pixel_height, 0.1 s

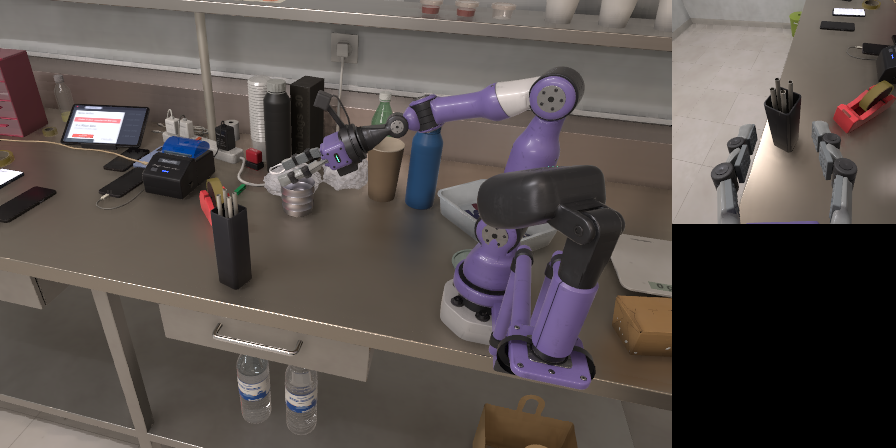R -74 390 774, -89 45 1, 1 0 100, 50. Camera 641, 2 54 84, 100 -3 0

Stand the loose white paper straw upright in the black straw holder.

done
